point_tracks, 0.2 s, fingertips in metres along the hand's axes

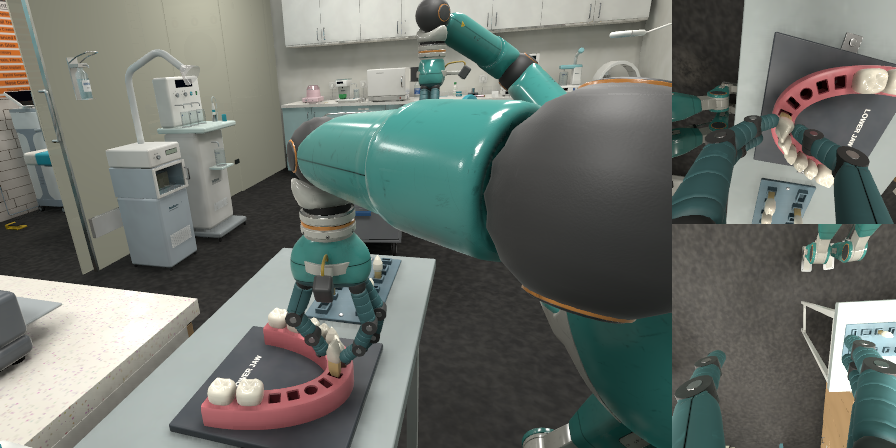R 218 -223 994, 6 94 34, -30 34 -89, 126, tips 0 -75 146, 12 74 147, -12 74 147. L 0 146 523, 5 94 35, -99 0 14, 22, tips 0 17 145, 12 -13 146, -12 -31 146. Base. Camera 391, -6 -94 -34
0: (430.7, 70.9, 0.954)
1: (432.8, 122.0, 1.060)
2: (426.3, 130.8, 0.929)
3 thumb: (0.000, -0.075, 0.146)
4 index: (0.012, 0.074, 0.147)
5 middle: (-0.012, 0.074, 0.147)
10: (329.0, 253.6, 0.481)
11: (317.4, 343.5, 0.526)
12: (352.0, 344.7, 0.520)
13 thumb: (0.000, 0.017, 0.145)
14 index: (0.012, -0.013, 0.146)
15 middle: (-0.012, -0.031, 0.146)
base: (0.000, 0.000, 0.000)

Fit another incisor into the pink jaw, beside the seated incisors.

10: (329.7, 262.6, 0.485)
11: (319.3, 351.1, 0.529)
12: (351.1, 352.3, 0.524)
13 thumb: (0.000, 0.015, 0.145)
14 index: (0.012, -0.011, 0.146)
15 middle: (-0.012, -0.031, 0.147)
